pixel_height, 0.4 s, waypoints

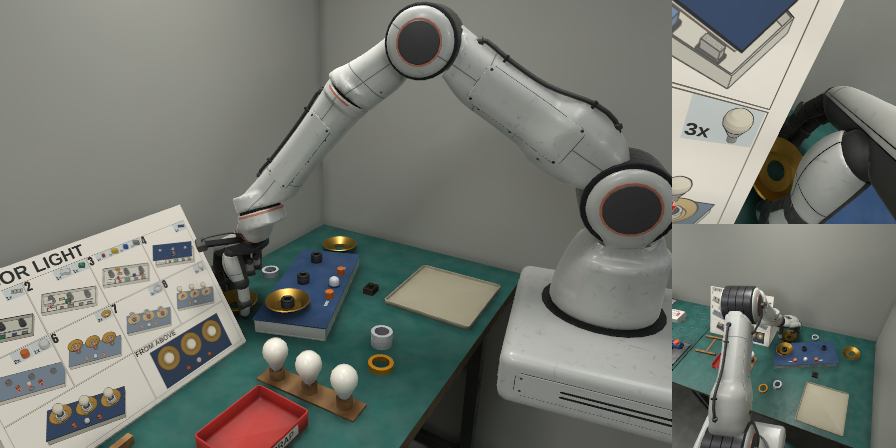R -233 573 982, -1 100 2, -50 -3 87, 89, tips 21 11 176, 34 121 178, 9 122 178, -14 59 83, -31 58 75. Base. Camera 594, 0 37 93, 100 1 0

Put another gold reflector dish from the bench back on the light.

R234292035500500500485t500506500i500497500m500498500r500501499l501500500 B500500500
